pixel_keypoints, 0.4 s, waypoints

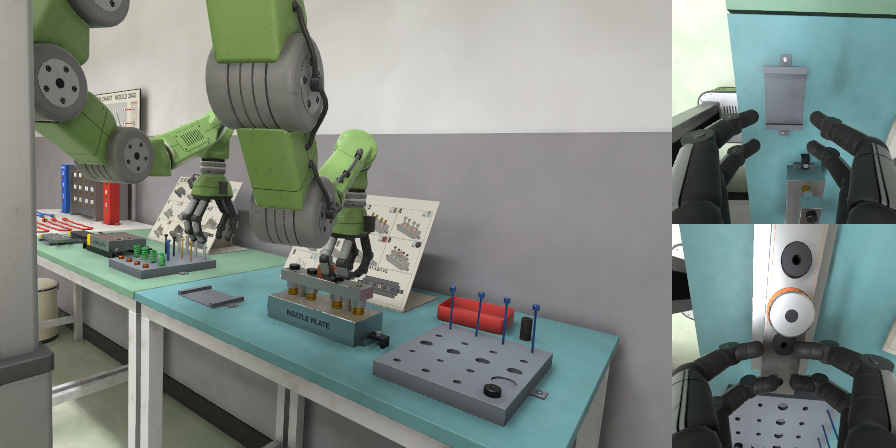R 21 113 882, -6 99 12, 51 -7 85, 27, tips 18 -26 131, 18 17 127, -18 13 127, -18 -13 126. L -301 29 1054, -6 99 12, 63 -5 78, 54, tips 18 35 147, 18 -35 147, -18 -35 147, -18 35 146. Base. Camera 299, 6 -99 -12

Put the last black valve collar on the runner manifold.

R567505359554611355568601366t500503500i500505504m500510505r500490505 L377442500389514502361518497t500500500i500500500m500500500r500500500
